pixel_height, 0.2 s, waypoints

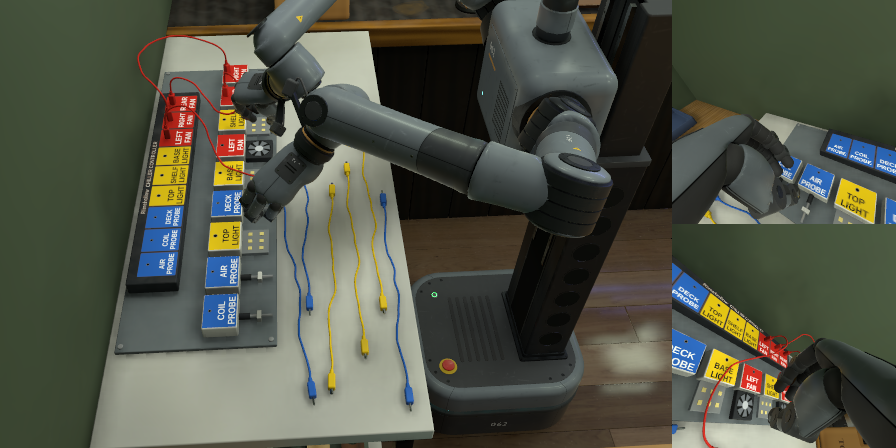R -141 845 1052, 12 90 41, -91 -7 41, 19, tips 17 29 123, 25 64 125, 6 65 124, -13 40 67. L -121 818 799, -29 91 30, 61 -7 79, 19, tips 17 -29 123, 25 -65 124, 6 -65 125, -13 -40 66. Base. Camera 1040, 0 74 67, 100 0 0

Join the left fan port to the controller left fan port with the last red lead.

R271119169514504497500t500499500i500500500m500501500r500501500 L276202214498502500499t500501500i500500500m500499499r500500500 B500500500
